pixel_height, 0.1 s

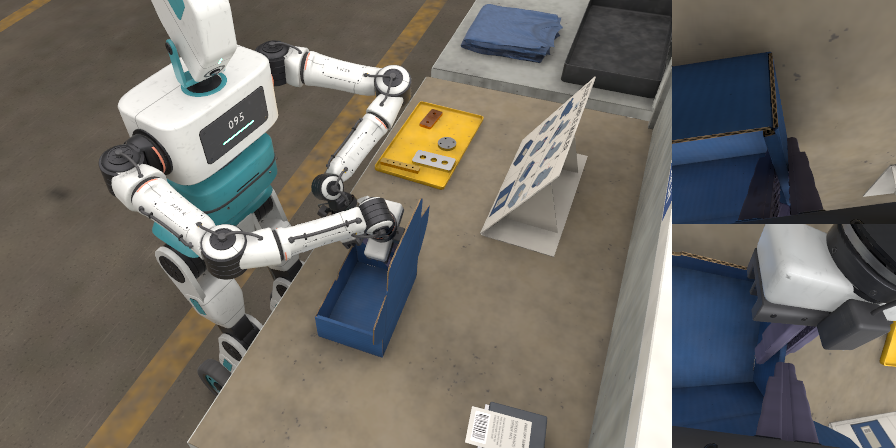R 64 1083 927, 18 88 43, 35 -47 81, 0. L 61 1146 937, 57 79 -24, 39 0 92, 9. Base. Camera 1187, -5 73 68, 100 7 0

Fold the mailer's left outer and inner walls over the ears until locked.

R394250092500500500500 L392263029500500501498 B500500500
